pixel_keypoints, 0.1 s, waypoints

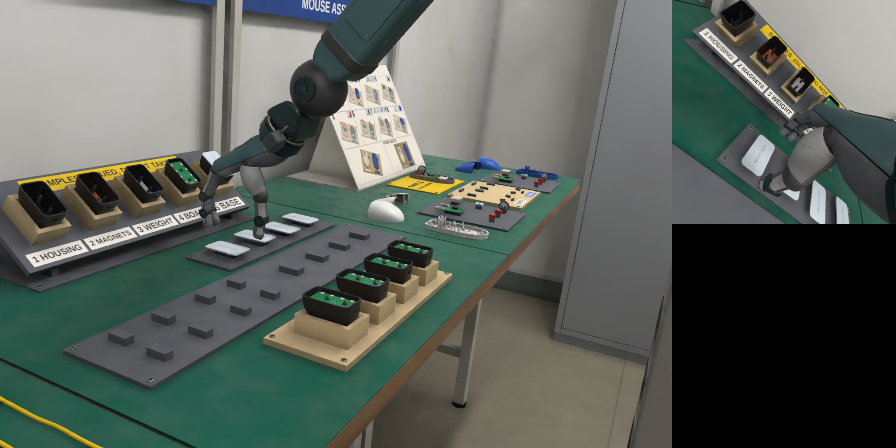R -148 -1 912, -9 95 28, -88 -21 43, 69, tips 15 5 124, 24 89 126, 6 89 125. Base. Camera 310, 8 -96 -28

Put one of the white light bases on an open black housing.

R402376500424508498373487500t500500500i500500500m500500500 B402500500
